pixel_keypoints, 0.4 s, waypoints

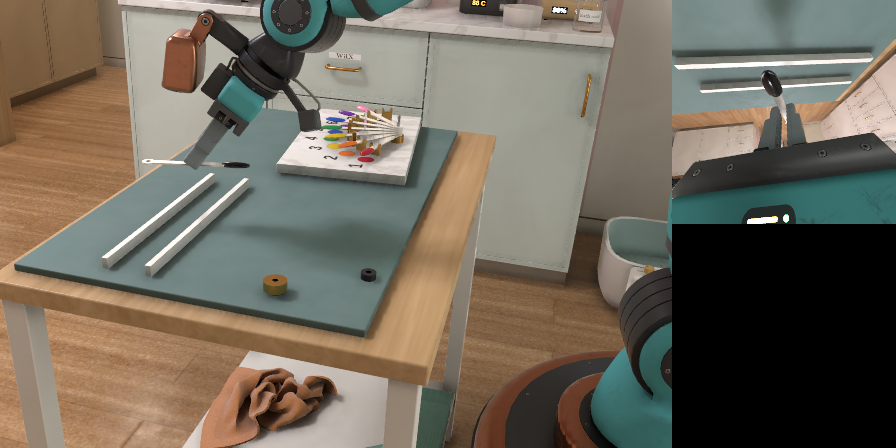R -177 -87 923, -63 70 34, -2 42 -91, 9. Camera 1138, 4 -91 -42

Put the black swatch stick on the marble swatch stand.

R464244612412350573418357582
